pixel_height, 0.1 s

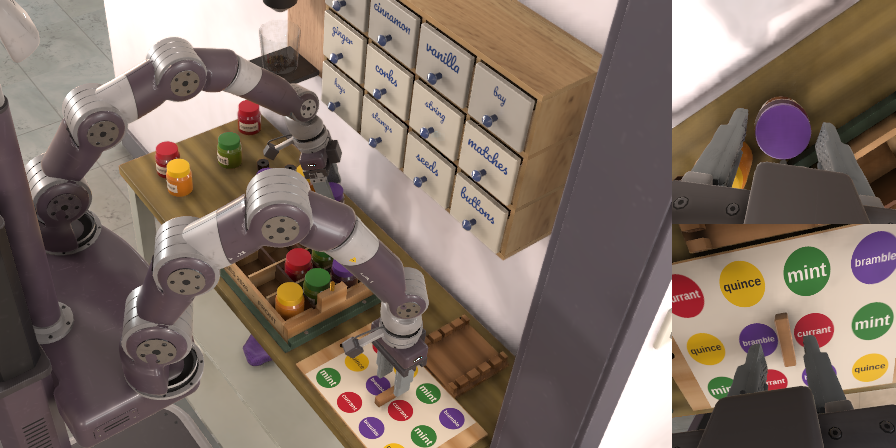R 154 1298 960, 0 100 1, 59 1 -81, 36. L 43 1289 1431, 32 95 -5, -14 0 -99, 65. Base. Camera 1357, 3 70 72, 100 -4 0

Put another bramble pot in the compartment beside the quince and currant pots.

L329189065500500500500 B500500500
